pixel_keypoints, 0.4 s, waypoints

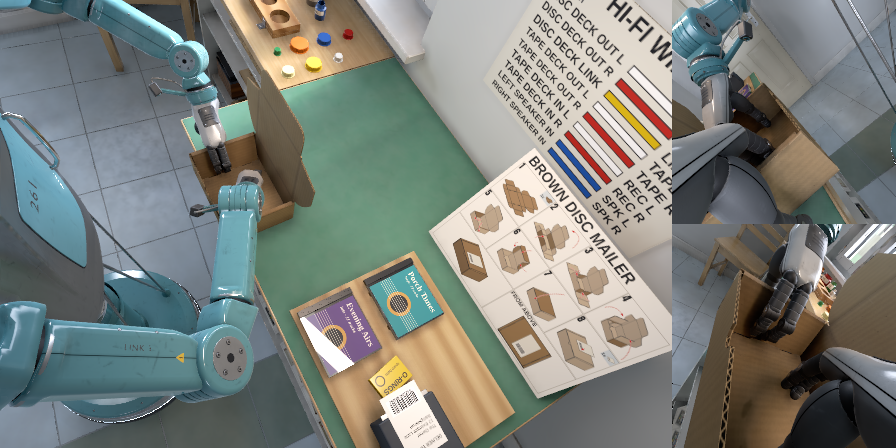R -199 -47 961, -14 43 89, 10 -89 44, 81, tips 11 0 125, 21 98 126, 4 94 125. L -285 -157 990, -11 49 87, -49 -78 38, 47, tips 16 -19 124, 21 -80 126, 4 -82 125. Base. Camera 1660, 14 -43 -89

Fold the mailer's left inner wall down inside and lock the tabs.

R410436512407507508416446511t504496500m500504501 L371347501375389496382409505t500488497i499514498m500509499 B500500500
